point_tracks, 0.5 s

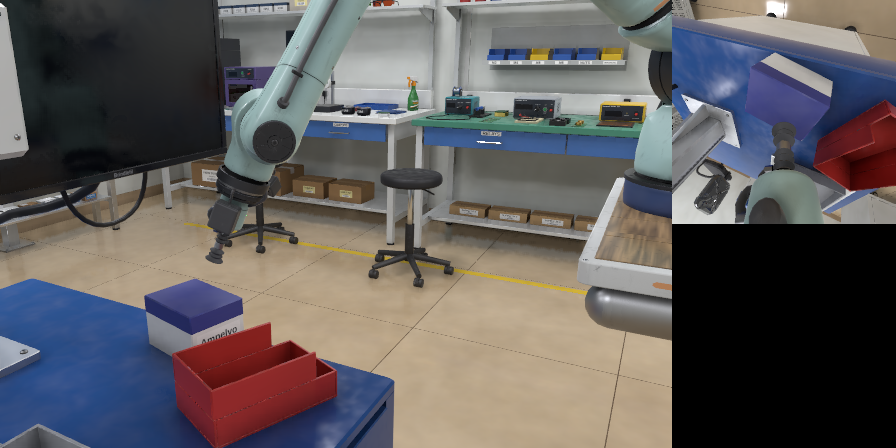R -166 48 792, -37 89 25, 92 39 -2, 40. Camera 395, -1 -96 -28
0: (242.6, 178.2, 0.762)
1: (193.0, 249.9, 0.793)
2: (233.3, 267.3, 0.792)

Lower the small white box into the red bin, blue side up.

0: (219.8, 182.6, 0.761)
1: (179.5, 259.4, 0.794)
2: (221.2, 272.5, 0.791)
